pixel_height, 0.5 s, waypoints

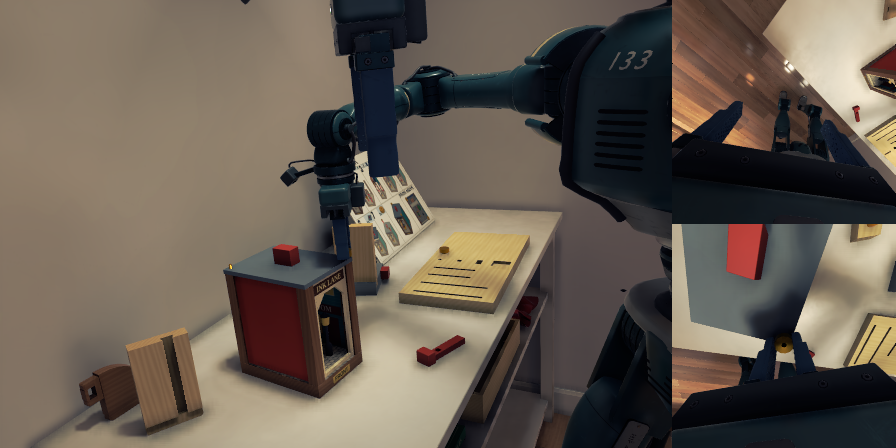R -20 316 914, 0 100 -1, 12 1 99, 23. L 24 71 449, 0 100 0, -2 0 100, 110. Base. Camera 540, -3 28 96, 99 11 0

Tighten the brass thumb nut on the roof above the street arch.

R343248225501639499477 L374146470
